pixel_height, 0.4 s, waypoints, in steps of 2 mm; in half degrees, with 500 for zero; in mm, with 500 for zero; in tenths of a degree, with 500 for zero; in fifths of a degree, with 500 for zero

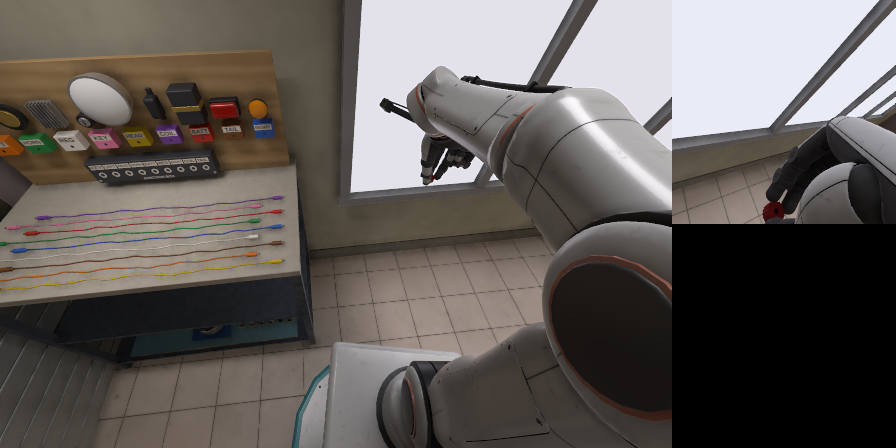R 256 478 544, 2 100 1, 71 -3 70, 15, tips 20 44 178, 34 81 178, 9 79 178, -14 61 79, -31 60 72. Base. Head 5 52. Camera 1465, 0 79 62, 100 0 0

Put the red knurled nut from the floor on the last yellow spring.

R431173494500500500485t502517496i499493498m499492497r500500500l501499501 B431510518 E499500
